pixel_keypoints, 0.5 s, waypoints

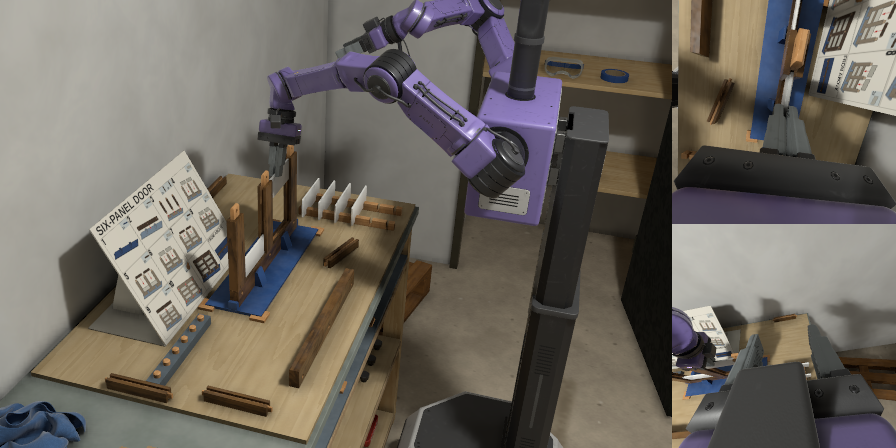R 25 -450 2003, -85 28 45, 29 -46 84, 60. L -149 -131 1898, -12 97 23, -96 -17 23, 5. Base. Camera 1924, 3 -87 -49

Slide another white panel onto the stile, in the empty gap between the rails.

R548214500 L444406527437474526443476527 B500500500
